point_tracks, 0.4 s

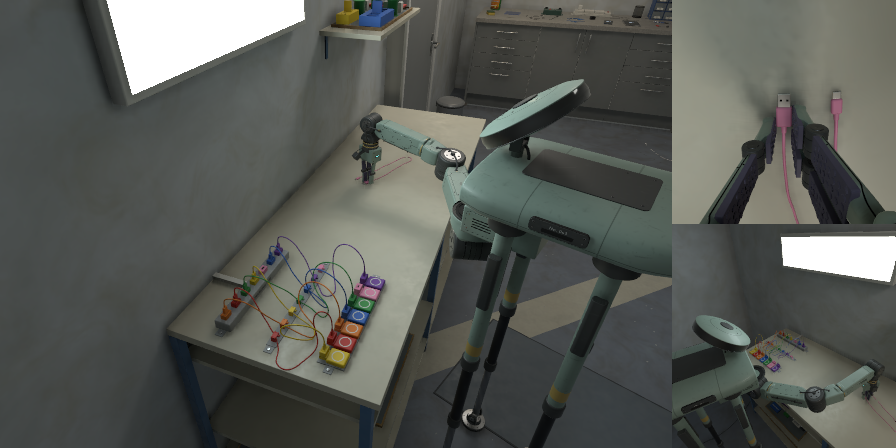R 139 -189 1893, 1 82 57, -58 -47 67, 15. Base. Camera 1810, -1 -82 -57
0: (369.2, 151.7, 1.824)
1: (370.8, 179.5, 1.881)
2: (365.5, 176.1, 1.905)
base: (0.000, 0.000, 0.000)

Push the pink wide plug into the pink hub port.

0: (369.9, 144.9, 1.801)
1: (371.2, 173.1, 1.859)
2: (366.4, 170.1, 1.881)
